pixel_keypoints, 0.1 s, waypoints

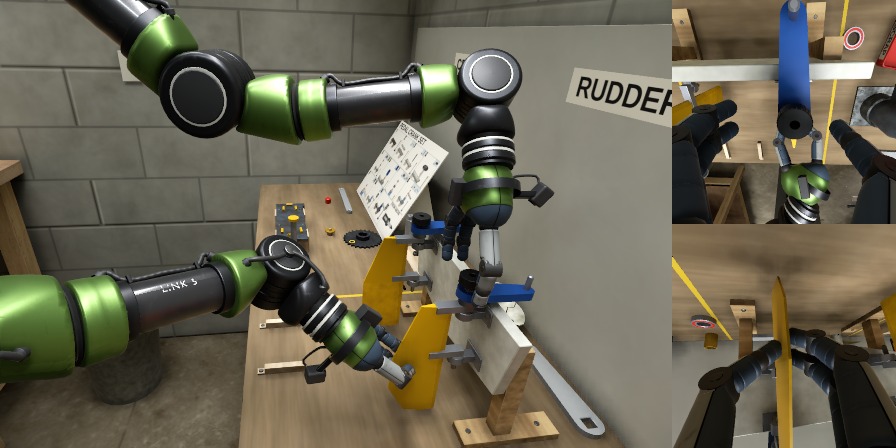R 97 204 583, 67 50 55, -37 -42 83, 1, tips 0 -9 145, 12 10 147, -12 8 147. L 176 65 541, -4 88 47, 2 47 -88, 89, tips 0 54 146, 12 -52 147, -12 -52 147. Base. Camera 539, 3 -90 -43

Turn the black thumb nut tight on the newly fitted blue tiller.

R512664498568714502562701495t500514493i500488495m500487494 L645447508644607507610535510t500501500i500499500m500499500 B500500500
